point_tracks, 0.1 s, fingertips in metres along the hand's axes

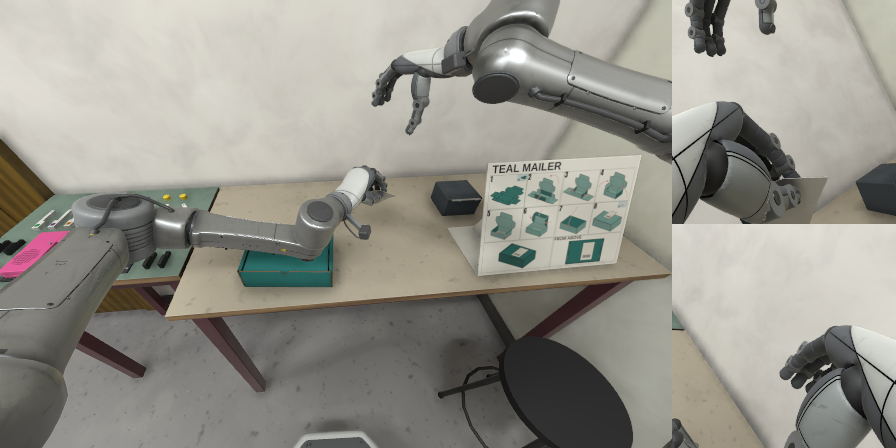R 122 -234 513, -19 50 84, -55 -77 34, 84, tips 10 1 134, 24 101 135, 7 101 136, -11 102 131. L 112 -82 626, 55 10 83, -23 97 3, 0, tips 18 -45 133, 25 -59 134, 6 -57 134, -11 -55 132. Base. Camera 1425, 0 -73 -69
0: (419.9, 49.8, 0.412)
1: (408.3, 128.1, 0.496)
2: (377.7, 98.0, 0.531)
3 thumb: (0.010, 0.001, 0.134)
4 index: (0.024, 0.101, 0.135)
5 middle: (0.007, 0.101, 0.136)
6 ring: (-0.011, 0.102, 0.131)
10: (356.1, 179.6, 0.527)
11: (377.5, 195.1, 0.627)
12: (379.4, 187.6, 0.626)
13 thumb: (0.018, -0.045, 0.133)
14 index: (0.025, -0.059, 0.134)
15 middle: (0.006, -0.057, 0.134)
16 ring: (-0.011, -0.055, 0.132)
base: (0.000, 0.000, 0.000)

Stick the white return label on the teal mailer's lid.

0: (421.2, 50.6, 0.414)
1: (409.4, 128.5, 0.498)
2: (378.8, 98.3, 0.533)
3 thumb: (0.011, 0.002, 0.134)
5 middle: (0.007, 0.100, 0.136)
10: (357.3, 179.6, 0.528)
11: (378.4, 195.2, 0.628)
12: (380.2, 187.6, 0.627)
13 thumb: (0.014, -0.053, 0.130)
14 index: (0.023, -0.054, 0.133)
15 middle: (0.006, -0.053, 0.133)
base: (-0.031, 0.029, 0.057)
